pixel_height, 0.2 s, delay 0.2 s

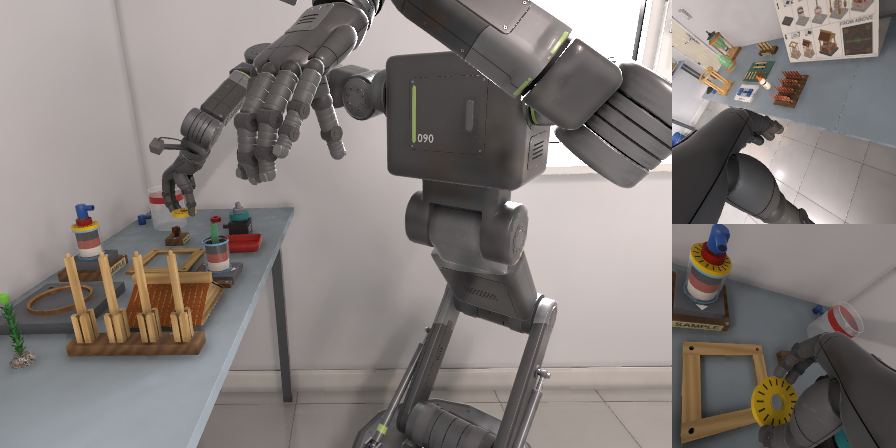R -389 280 1018, -1 100 1, -79 -1 62, 51, tips 14 6 124, 24 71 126, 6 73 125, -10 42 57, -22 41 52. L -40 67 419, 0 100 0, 66 0 75, 96, tips 15 12 123, 21 -106 124, 4 -106 125, -13 -107 122, -28 -104 102. Base. Camera 419, -1 31 95, 100 3 0

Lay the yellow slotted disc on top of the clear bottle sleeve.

R203201172499498499485t500509500i499496499m500496499r500500500l501499501 L296156352 B500500500
